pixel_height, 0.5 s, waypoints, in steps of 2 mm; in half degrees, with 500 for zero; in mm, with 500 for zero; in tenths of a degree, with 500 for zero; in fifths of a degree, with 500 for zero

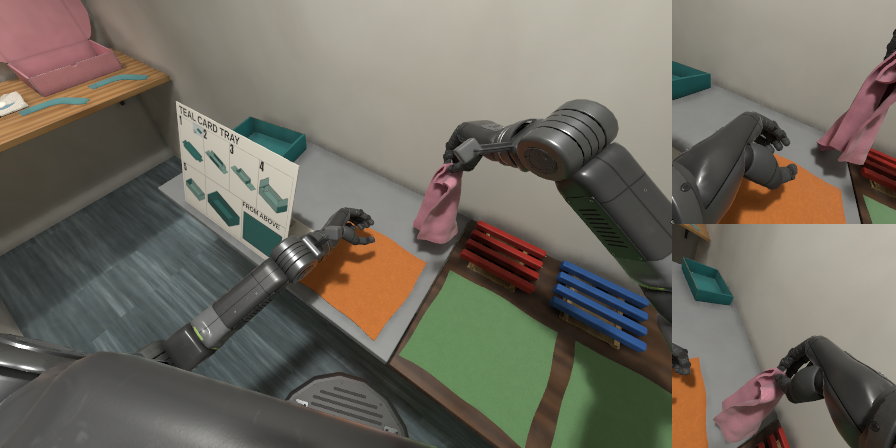R 233 361 418, -3 97 24, -14 -24 96, 0, tips 18 46 121, 21 61 126, 4 57 125, -13 53 122, -27 54 110. L 80 542 395, 82 56 13, 5 15 -99, 29, tips 15 -25 124, 21 -69 125, 4 -69 125, -12 -70 121, -28 -72 109. Base. Head 14 52. Camera 1444, 0 79 61, 100 0 0

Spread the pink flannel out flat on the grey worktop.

R453166542t501524487i499478491m501491496r500500500l500500500 L385232449490511464495t500495499i500503499m500501500r500501500l500501500 B500500500
